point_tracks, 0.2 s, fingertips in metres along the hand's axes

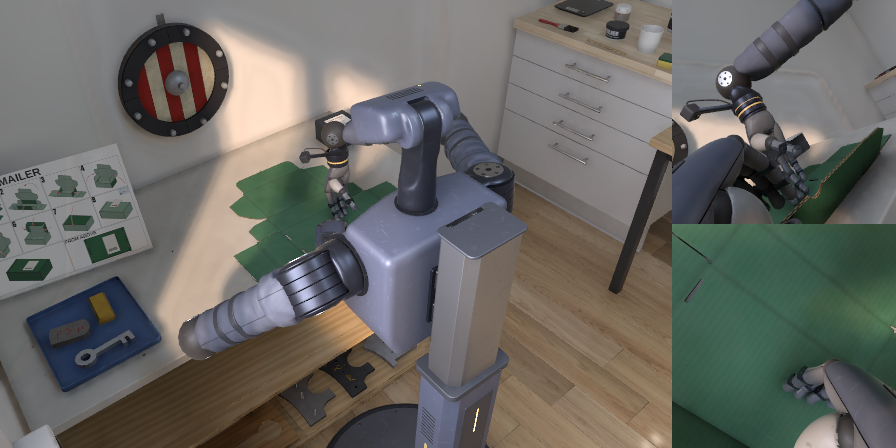R 27 -37 1754, 42 90 -5, -38 22 90, 96, tips 15 -9 124, 21 102 125, 4 103 125, -12 105 122, -28 102 103. L 21 36 1650, 23 11 97, 0 99 -12, 15, tips 13 -31 124, 21 -62 125, 4 -61 125, -12 -62 122, -28 -65 109. Base. Camera 1143, -3 -77 -64
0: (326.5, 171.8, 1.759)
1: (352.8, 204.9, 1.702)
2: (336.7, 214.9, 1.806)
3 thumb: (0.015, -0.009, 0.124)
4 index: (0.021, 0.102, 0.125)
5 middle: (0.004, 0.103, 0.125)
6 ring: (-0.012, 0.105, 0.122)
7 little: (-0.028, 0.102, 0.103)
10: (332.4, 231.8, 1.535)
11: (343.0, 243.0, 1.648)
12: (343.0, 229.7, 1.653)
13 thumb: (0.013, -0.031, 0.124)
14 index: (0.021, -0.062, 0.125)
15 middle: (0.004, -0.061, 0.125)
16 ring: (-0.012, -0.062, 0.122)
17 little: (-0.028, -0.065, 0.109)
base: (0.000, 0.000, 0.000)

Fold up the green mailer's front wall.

0: (328.1, 177.3, 1.775)
1: (354.2, 209.1, 1.712)
2: (338.4, 220.5, 1.816)
3 thumb: (0.015, -0.010, 0.124)
4 index: (0.021, 0.104, 0.125)
5 middle: (0.004, 0.131, 0.117)
6 ring: (-0.013, 0.120, 0.117)
10: (329.2, 219.9, 1.540)
11: (335.5, 228.5, 1.658)
12: (335.5, 220.9, 1.660)
13 thumb: (0.011, -0.042, 0.121)
